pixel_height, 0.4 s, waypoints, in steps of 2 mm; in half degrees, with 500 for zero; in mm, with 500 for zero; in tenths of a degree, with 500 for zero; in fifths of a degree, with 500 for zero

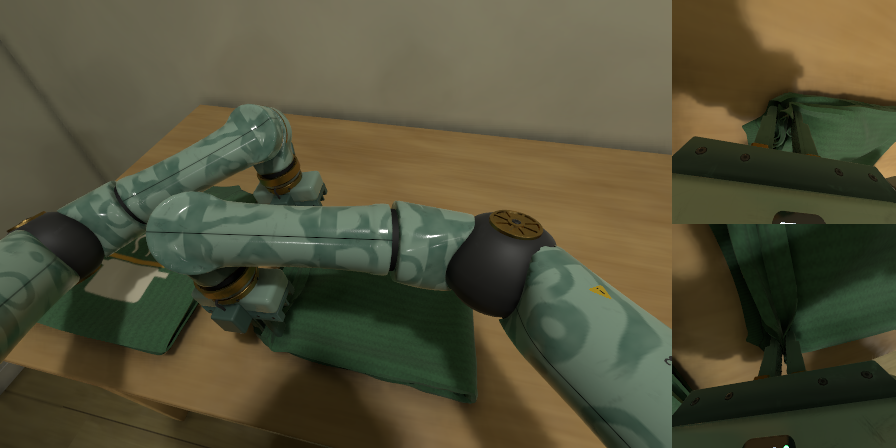R -94 426 179, 23 97 -5, 95 -24 -21, 8. L -49 427 368, 29 96 -6, 93 -30 -20, 21. Base. Head 12 48. Camera 1246, 0 74 67, 100 0 0

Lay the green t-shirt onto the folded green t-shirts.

R276327409500500500499 L312231409500500499486 B500500500 E501500
